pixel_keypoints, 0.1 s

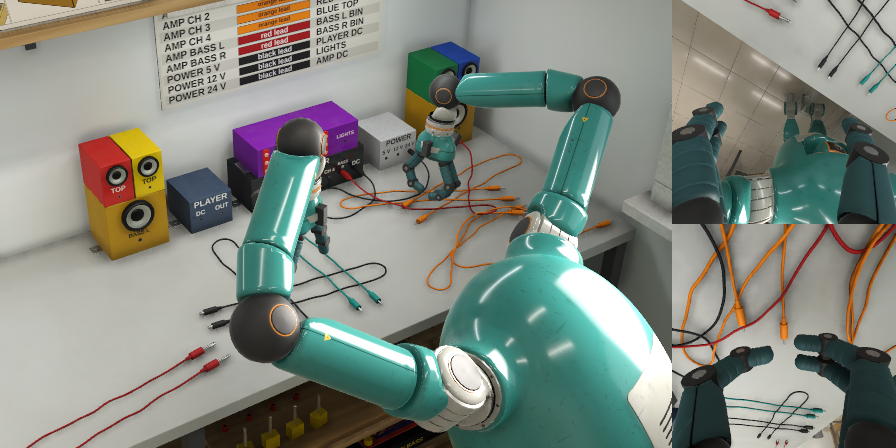R 195 -62 2185, -13 89 43, 78 36 -51, 20, tips 0 -19 129, 12 18 131, -12 18 131. L -55 73 1629, -1 83 56, 46 -49 74, 126, tips 0 75 145, 12 -74 147, -12 -74 147. Base. Camera 1231, 2 -83 -56

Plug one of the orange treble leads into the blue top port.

R598389503579459504597471502t500500500i500500500m500500500 L465473500 B500500500
